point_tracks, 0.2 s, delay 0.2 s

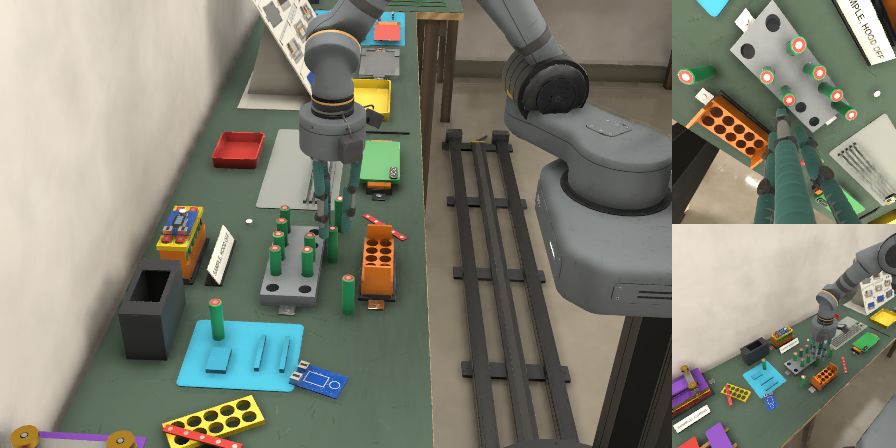R -6 -1 1280, -1 84 54, -100 -5 6, 30. Base. Camera 762, 0 -84 -54
0: (331.4, 156.4, 1.216)
1: (346.5, 223.3, 1.279)
2: (315.6, 221.9, 1.282)
base: (0.000, 0.000, 0.000)

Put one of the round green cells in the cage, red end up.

0: (331.4, 158.7, 1.218)
1: (337.2, 225.0, 1.282)
2: (324.8, 224.4, 1.283)
